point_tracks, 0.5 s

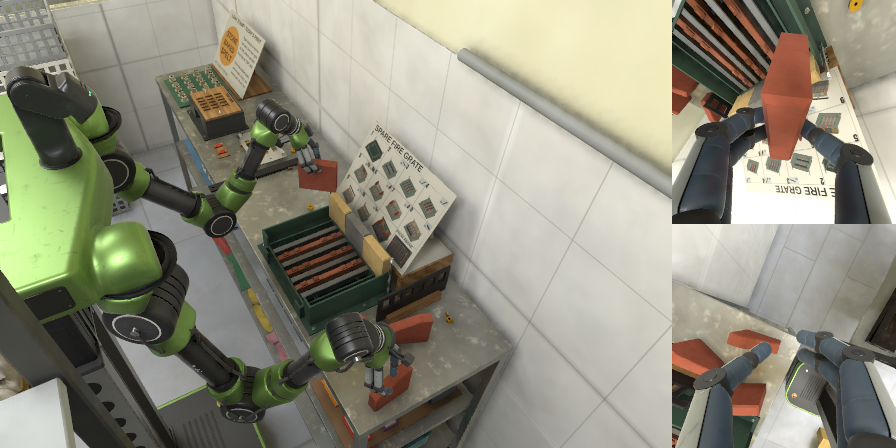R 117 345 1072, 25 78 57, -53 60 -60, 27, tips 0 -23 145, 12 22 146, -12 22 146. L -59 -182 1495, 44 73 53, 21 -65 73, 24, tips 0 21 145, 12 -20 146, -12 -20 146. Base. Camera 1247, 1 -70 -71
0: (376.8, 343.5, 1.004)
1: (392.3, 369.8, 1.086)
2: (382.4, 386.7, 1.058)
3: (0.000, -0.023, 0.145)
4: (0.012, 0.022, 0.146)
5: (-0.012, 0.022, 0.146)
10: (297.5, 132.6, 1.432)
11: (317.8, 160.5, 1.511)
12: (314.3, 168.6, 1.479)
13: (0.000, 0.021, 0.145)
14: (0.012, -0.020, 0.146)
15: (-0.012, -0.020, 0.146)
base: (0.000, 0.000, 0.000)

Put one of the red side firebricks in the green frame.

0: (376.3, 343.0, 1.004)
1: (391.9, 369.4, 1.086)
2: (382.0, 386.3, 1.058)
10: (297.0, 131.8, 1.430)
11: (316.8, 161.1, 1.504)
12: (314.6, 166.5, 1.483)
13: (0.000, 0.001, 0.137)
14: (0.012, -0.003, 0.139)
15: (-0.012, -0.004, 0.140)
base: (-0.008, -0.063, -0.001)
